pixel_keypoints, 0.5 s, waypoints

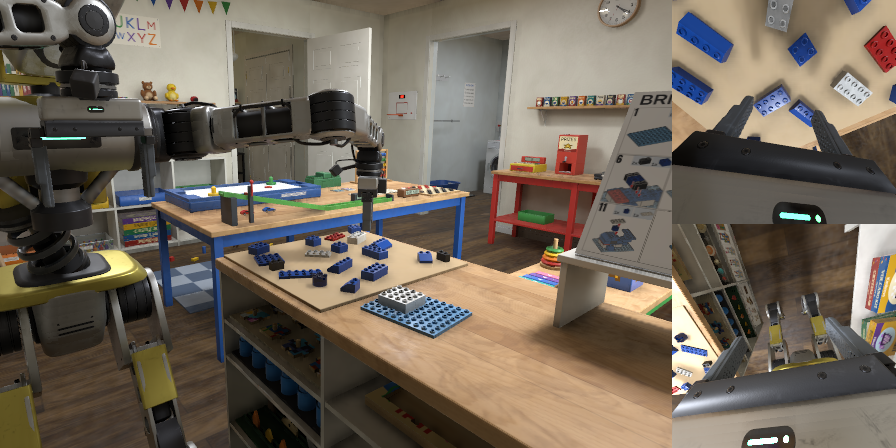R -312 -42 584, -1 97 23, -78 14 -61, 110. L 81 -4 1120, -1 98 22, 13 -22 97, 81. Base. Camera 1144, 1 -97 -23

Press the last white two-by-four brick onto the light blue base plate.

R255312500317445500209459500 L521435601526493592513504607
